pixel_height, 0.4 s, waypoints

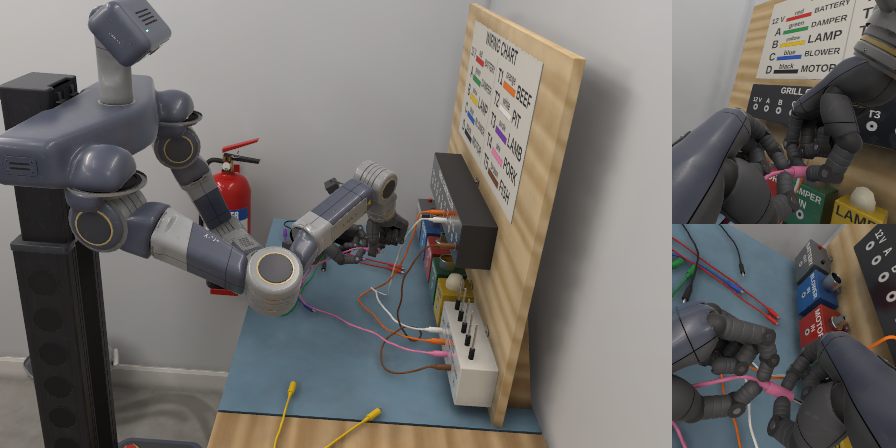R 134 627 1228, -1 100 -3, 42 3 91, 1, tips 18 35 106, 18 57 107, 7 45 63, -10 43 56, -22 42 51. L 113 622 1242, 96 25 -7, -23 64 -73, 0, tips 17 -36 106, 19 -53 108, 6 -43 71, -10 -40 63, -21 -39 56. Base. Camera 786, 3 41 91, 100 -7 0

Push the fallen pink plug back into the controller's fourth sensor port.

R376254159500500500508t500494501i499506500m500500502r500500501l501499501 L367249164500500500500t503482489i504518487m500500496r500500496l500499497 B500501500
